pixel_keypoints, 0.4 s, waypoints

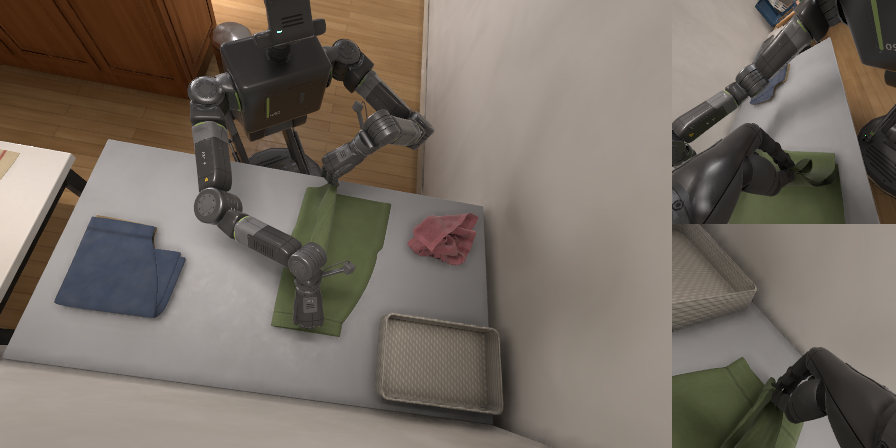R -65 254 905, -13 37 92, 12 93 -35, 0, tips 19 39 123, 22 52 126, 6 47 125, -13 47 121, -28 49 109. L -11 -150 973, -13 36 92, 92 -30 24, 0, tips 14 -38 125, 22 -50 126, 9 -53 126, -13 -47 122, -28 -49 109. Base. Camera 1039, 12 -37 -92

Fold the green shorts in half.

R477626498474629498474640498t502536480i496475487m499490494r500500500l500500500 L499389498496422498490424498t506458476i497524487m496514492r500500500l500500500 B503505500
